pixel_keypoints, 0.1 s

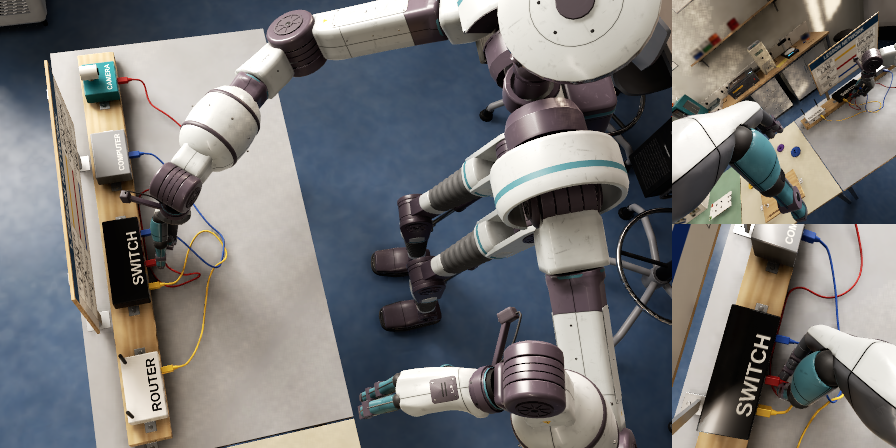R -402 79 1706, -20 91 36, -8 -38 92, 0, tips 19 47 152, 25 70 155, 8 54 92. L 120 277 1189, -13 36 92, 98 -7 16, 119, tips 21 14 152, 30 -130 154, 6 -130 154. Base. Camera 1711, 12 -36 -92

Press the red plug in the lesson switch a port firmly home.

R328479499322553499323547499t507532487i507468484m500499496 L592738500 B500500500
